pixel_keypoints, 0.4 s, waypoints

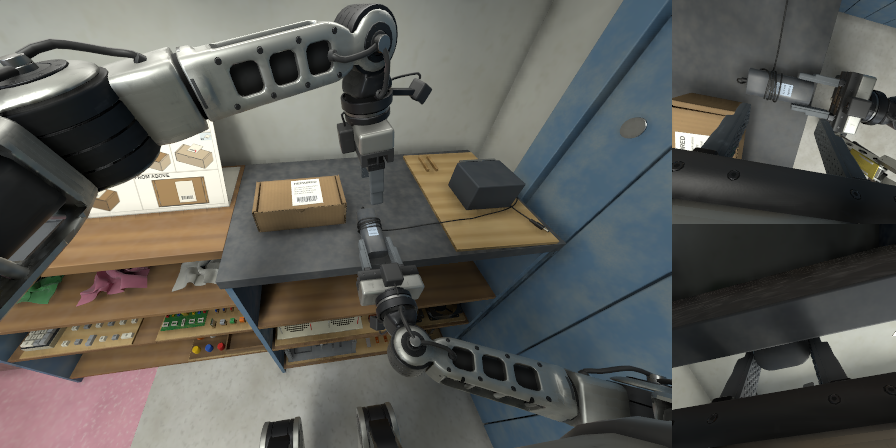R 84 45 501, -13 -71 69, -99 9 -10, 48. L 64 -74 423, 15 67 72, 13 71 -69, 70. Base. Camera 1234, 0 -70 -72

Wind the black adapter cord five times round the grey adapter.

R555608506560527507516535502 L530338501
